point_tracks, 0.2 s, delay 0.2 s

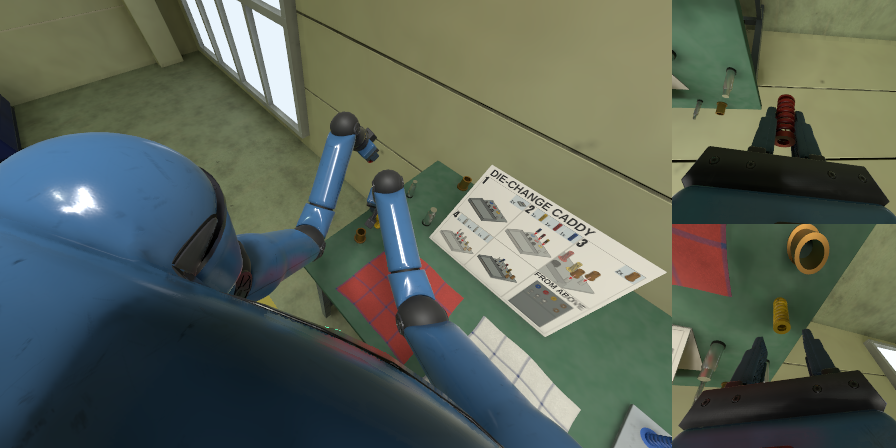R 157 -47 821, 12 23 96, -94 -30 19, 51. L 122 -242 828, 44 5 90, -58 -75 32, 24. Base. Camera 760, 0 -54 -84
0: (383.5, 197.4, 0.705)
1: (391.1, 212.2, 0.814)
2: (371.0, 206.2, 0.827)
10: (358.1, 140.3, 0.721)
11: (366.5, 148.5, 0.835)
12: (374.6, 156.9, 0.821)
base: (0.000, 0.000, 0.000)

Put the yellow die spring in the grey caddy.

0: (380.8, 207.9, 0.747)
1: (388.4, 220.6, 0.856)
2: (369.3, 214.8, 0.870)
10: (358.1, 140.2, 0.720)
11: (368.7, 150.7, 0.831)
12: (372.4, 154.6, 0.825)
